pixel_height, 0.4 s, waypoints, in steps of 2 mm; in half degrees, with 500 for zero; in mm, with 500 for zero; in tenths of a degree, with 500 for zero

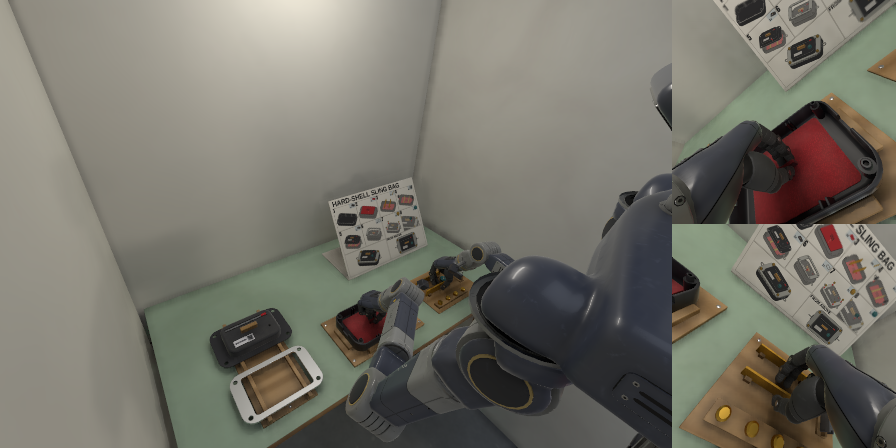R 391 793 882, 0 100 0, -56 0 83, 17, tips 15 31 124, 24 63 125, 6 62 125, -10 40 66, -21 39 60. L 141 790 715, -1 100 2, 56 2 -83, 1, tips 16 -38 124, 24 -55 125, 7 -55 125, -10 -43 56, -22 -42 51. Base. Camera 1623, 1 53 85, 100 -3 0

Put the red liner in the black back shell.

R438283415500500500489t500505500i500494500m500494500r500500499l500500500 L373317416500500500499t500501500i500499500m500499500r500500500l500500500 B500500500
